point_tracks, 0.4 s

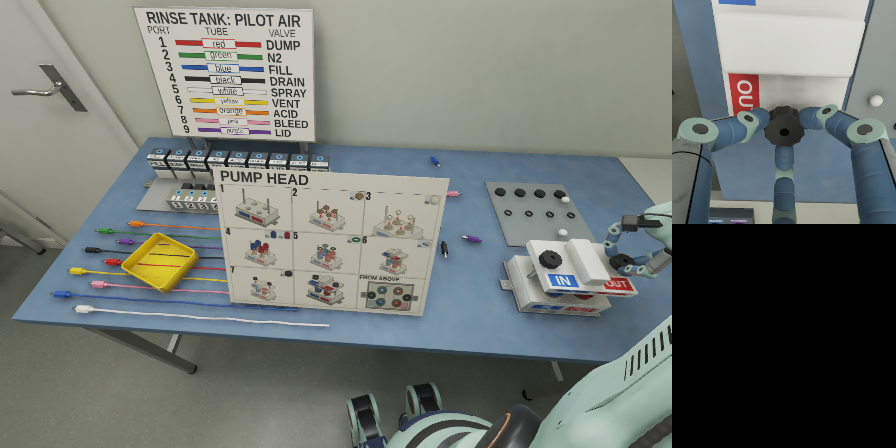R 553 70 538, 0 60 80, 52 -68 51, 30, tips 0 -22 146, 20 12 146, -20 12 146. Base. Head -10 53. Camera 610, 0 -60 -80
0: (689.1, 221.5, 0.442)
1: (625.8, 269.7, 0.525)
2: (625.7, 250.1, 0.551)
3: (0.000, -0.022, 0.146)
4: (0.020, 0.012, 0.146)
5: (-0.020, 0.012, 0.146)
base: (0.000, 0.000, 0.000)
head: (-0.176, 0.926)

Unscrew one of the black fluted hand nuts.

0: (688.8, 221.6, 0.442)
1: (633.8, 267.4, 0.528)
2: (617.2, 252.2, 0.548)
3: (0.000, -0.012, 0.142)
4: (0.007, 0.003, 0.140)
5: (-0.007, 0.005, 0.141)
